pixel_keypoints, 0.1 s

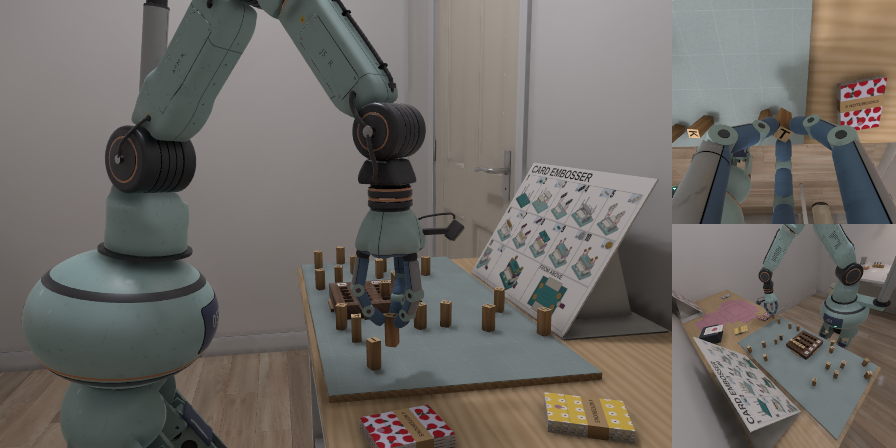R 77 126 745, 3 98 17, -41 17 -89, 15, tips 0 -15 146, 13 7 147, -15 8 147. Base. Camera 364, -3 -98 -18

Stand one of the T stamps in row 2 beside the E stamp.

R552484537554603527551609546t500502499i494498497m506498497 B500500500
